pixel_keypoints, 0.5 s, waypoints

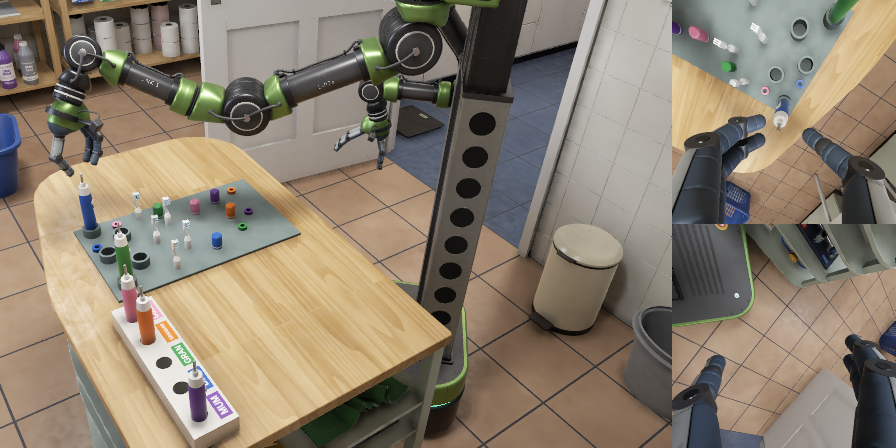R 72 -215 2070, -42 70 57, -90 -41 -16, 126, tips 0 -75 146, 12 74 147, -12 74 147. L -554 -131 1427, -3 78 62, -50 53 -69, 40, tips 0 29 146, 12 -28 146, -12 -28 147. Base. Camera 1806, 6 -80 -59

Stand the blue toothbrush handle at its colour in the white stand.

R539352500i500500500m500500500 L232339513234419514253403511t500500500i500500500m500500500 B500500500
